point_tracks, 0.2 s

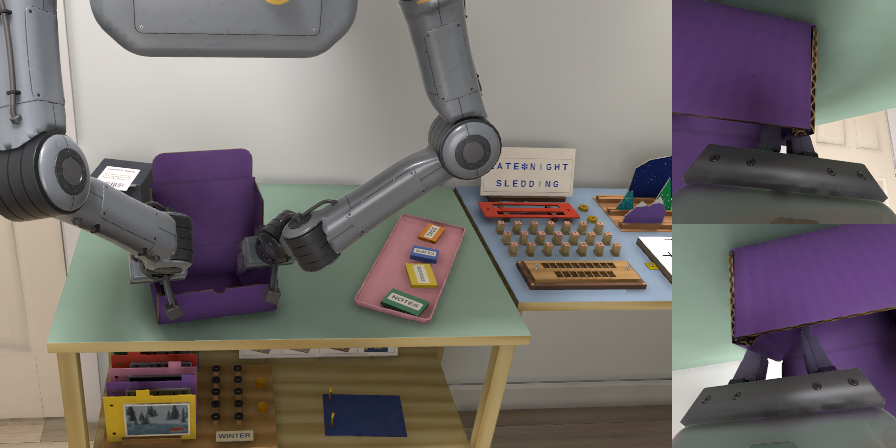R -154 74 1476, -33 26 91, -93 7 -36, 46. L -339 98 1425, -30 26 92, -94 6 -32, 13. Base. Camera 870, 8 -86 -50
0: (271.1, 247.2, 1.367)
1: (271.6, 260.2, 1.488)
2: (238.2, 263.4, 1.464)
10: (157.9, 262.3, 1.315)
11: (143.3, 276.6, 1.420)
12: (161.7, 275.0, 1.430)
base: (0.000, 0.000, 0.000)

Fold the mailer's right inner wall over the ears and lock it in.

0: (273.5, 248.5, 1.371)
1: (270.6, 261.7, 1.488)
2: (250.2, 263.9, 1.475)
10: (158.6, 262.2, 1.315)
11: (144.5, 276.5, 1.421)
12: (161.4, 275.2, 1.430)
